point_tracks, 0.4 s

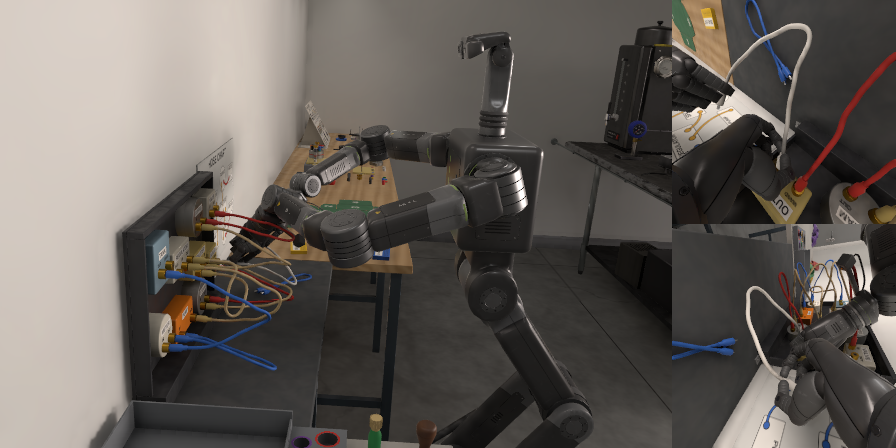R -220 55 1684, -75 64 17, 4 30 -95, 0, tips 17 37 107, 21 54 109, 7 45 63, -10 43 56, -22 42 51. L -270 106 1538, -75 64 -14, -2 -23 -97, 0, tips 20 -39 105, 19 -56 107, 7 -45 62, -10 -43 56, -22 -42 50. Base. Camera 1513, 4 -95 -29
0: (287.5, 215.0, 1.664)
1: (256.0, 241.5, 1.694)
2: (255.4, 243.9, 1.675)
3: (0.017, 0.037, 0.107)
4: (0.021, 0.054, 0.109)
5: (0.007, 0.045, 0.063)
6: (-0.010, 0.043, 0.056)
7: (-0.022, 0.042, 0.051)
10: (265.0, 234.1, 1.555)
11: (227.8, 263.9, 1.529)
12: (229.3, 265.2, 1.548)
13: (0.020, -0.039, 0.105)
14: (0.019, -0.056, 0.107)
15: (0.007, -0.045, 0.062)
16: (-0.010, -0.043, 0.056)
17: (-0.022, -0.042, 0.050)
base: (0.000, 0.000, 0.000)

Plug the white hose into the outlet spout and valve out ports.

0: (287.2, 215.1, 1.664)
1: (255.8, 241.7, 1.694)
2: (255.2, 244.1, 1.675)
3: (0.019, 0.046, 0.102)
4: (0.021, 0.046, 0.104)
5: (0.007, 0.044, 0.063)
6: (-0.010, 0.042, 0.056)
7: (-0.021, 0.041, 0.052)
10: (259.6, 232.8, 1.547)
11: (221.9, 262.4, 1.520)
12: (223.5, 263.7, 1.540)
13: (0.021, -0.058, 0.093)
14: (0.023, -0.037, 0.095)
15: (0.007, -0.044, 0.063)
16: (-0.010, -0.043, 0.055)
